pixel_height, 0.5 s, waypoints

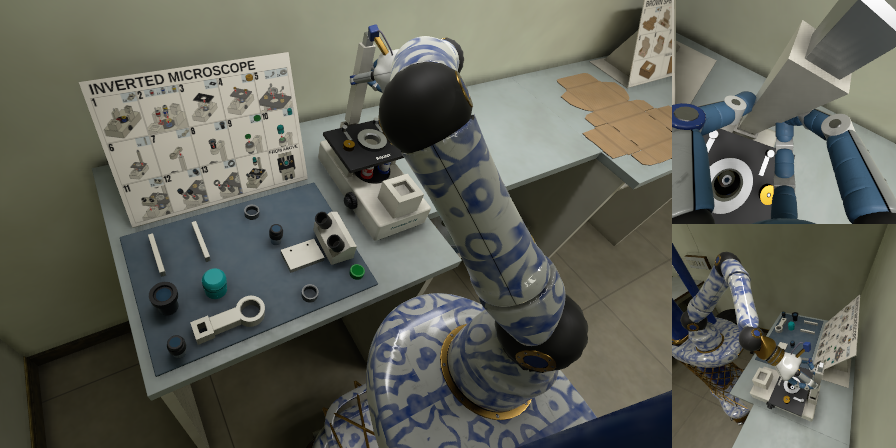R 145 508 829, -35 62 70, 90 1 44, 16, tips 0 -37 145, 5 3 144, -4 3 144. Base. Camera 754, 11 78 62, 99 -14 0

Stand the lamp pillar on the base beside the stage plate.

R367081236500500500518t500535483i463479459m536479459 B500500500
